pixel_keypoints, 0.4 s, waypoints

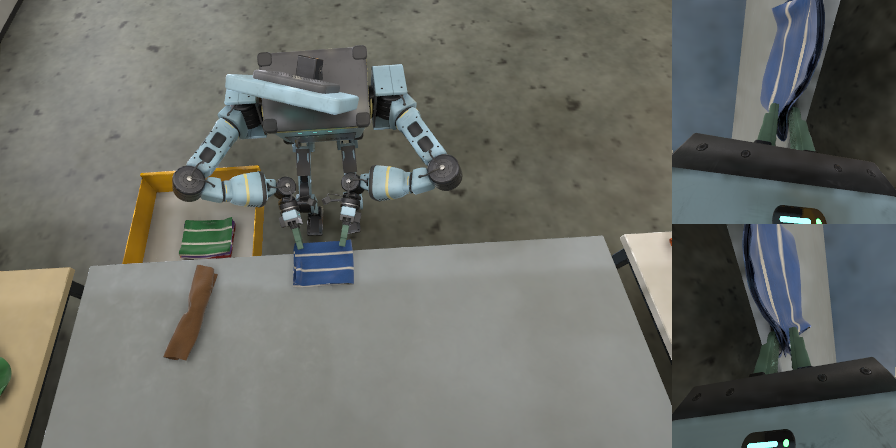R -123 75 1283, 28 96 -4, -2 -4 -100, 16. L 23 65 1279, -18 98 -4, 4 4 100, 16. Base. Camera 2000, -5 -45 -89

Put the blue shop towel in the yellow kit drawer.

R454482507464531503464531513 L512477507506527502506527513 B500500500
